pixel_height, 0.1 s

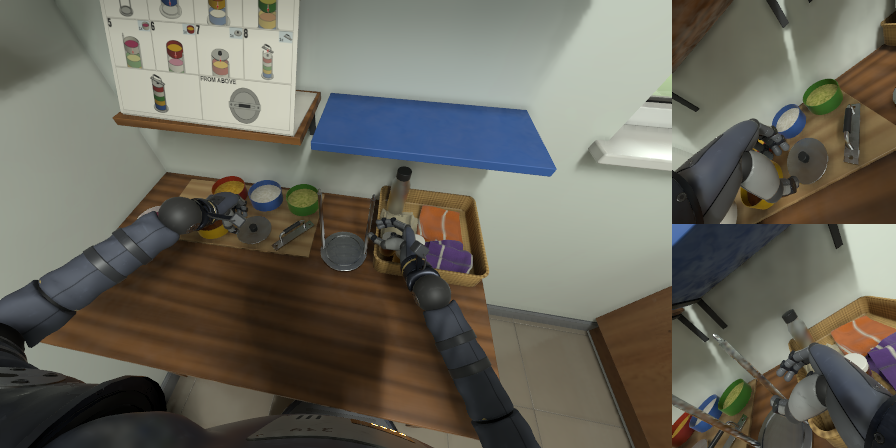R 107 557 413, -75 34 57, 61 0 79, 28, tips 15 26 124, 24 69 125, 7 70 125, -10 40 66, -21 39 59. L -268 569 453, 2 99 14, -14 14 -98, 40, tips 15 -20 125, 21 -75 125, 4 -75 125, -13 -75 122, -28 -77 109. Base. Head 8 52. Camera 697, 0 79 62, 100 0 0

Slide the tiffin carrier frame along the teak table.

R372228135500500500503t500497501i500500500m500499500r500500501l500500500 L238220128500500500501t500500500i500500500m500500500r500500500l500500500 B500500500 E501500
